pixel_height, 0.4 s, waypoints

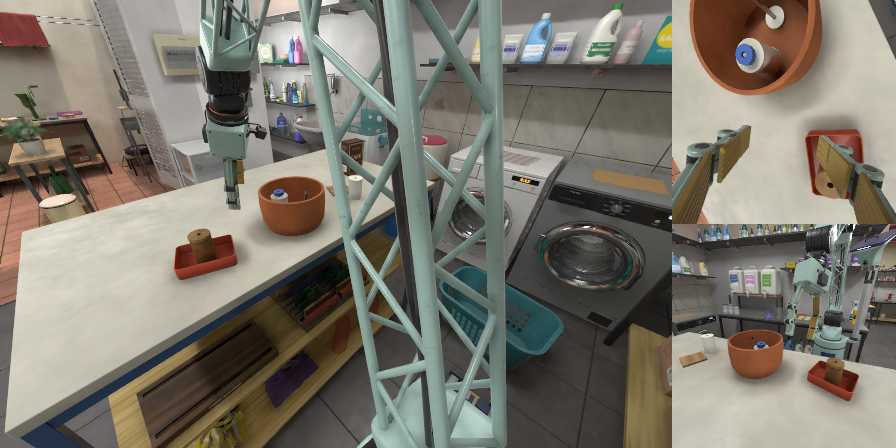R -304 330 714, -21 93 30, 12 33 -94, 100. Camera 527, 0 53 85, 100 0 0

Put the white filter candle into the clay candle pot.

R276169226533504505500
